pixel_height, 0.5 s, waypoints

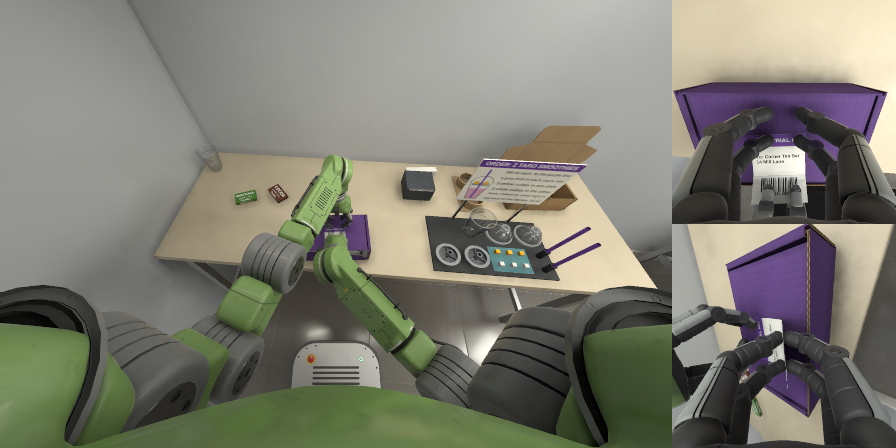R 3 677 360, 3 77 63, -3 63 -77, 0, tips 19 -7 146, 18 6 146, -18 8 144, -18 -5 144. L 3 688 457, 1 100 1, 100 -1 0, 23, tips 19 20 147, 18 -20 146, -18 -20 147, -18 20 147. Base. Head 0 57. Camera 782, 0 84 54, 100 0 0

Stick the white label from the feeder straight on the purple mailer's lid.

R336241105500501500500t500505498i500493497m500496499r500505498 L335218108499498501503t500500499i500499500m500500500r500500500 B500500500
